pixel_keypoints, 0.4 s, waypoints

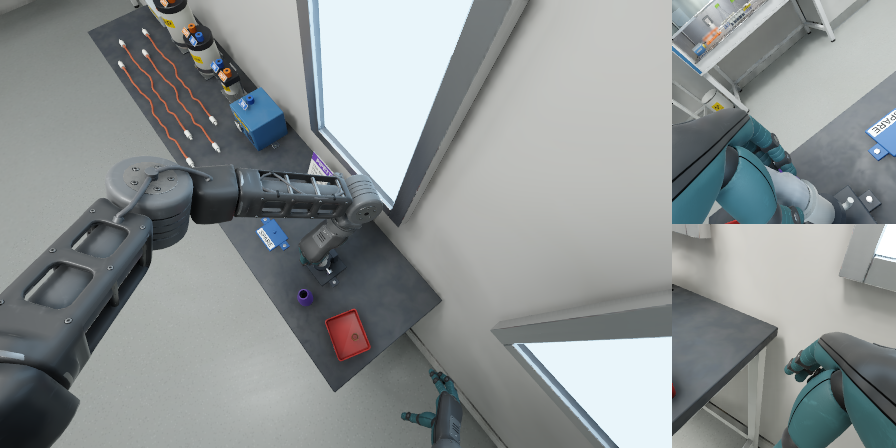R 198 401 773, -32 8 94, 65 -71 28, 96, tips 15 -12 123, 21 106 124, 4 106 125, -13 107 122. L -43 68 803, 3 38 93, 83 -52 18, 26, tips 14 -21 124, 23 -63 125, 6 -63 125, -10 -43 55. Base. Camera 933, 0 -36 -93

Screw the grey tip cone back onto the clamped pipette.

R616790500t500500500 L478515503492532504472549502t501506500i500490500m500489500r500501502 B500500500
